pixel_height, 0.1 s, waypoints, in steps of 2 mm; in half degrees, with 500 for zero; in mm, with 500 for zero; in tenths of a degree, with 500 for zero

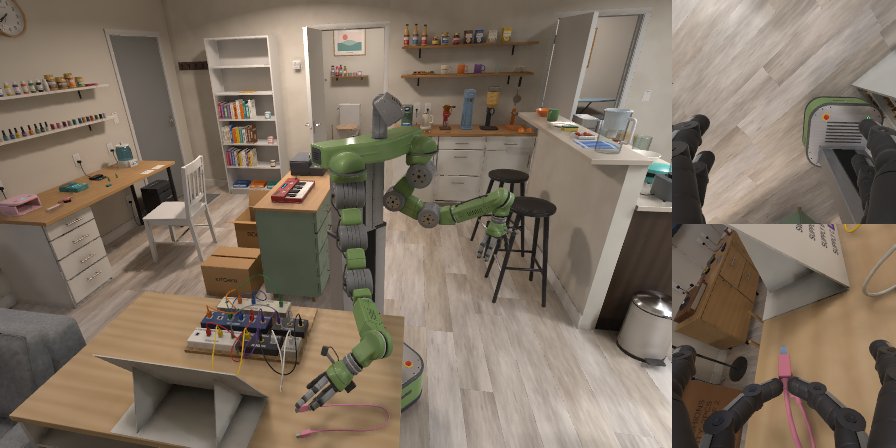R -111 902 740, -79 54 -27, 9 55 83, 126, tips 18 -83 142, 18 82 143, -18 10 145, -18 -8 143. L 667 834 1430, 0 100 0, -81 0 -58, 126, tips 18 74 147, 18 -74 147, -18 -74 147, -18 74 147. Base. Camera 1775, -2 43 90, 100 4 0

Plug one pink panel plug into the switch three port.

R307386461458530471499t500501501i500499501m500486494r500514493 L492251470500500500500 B500499500
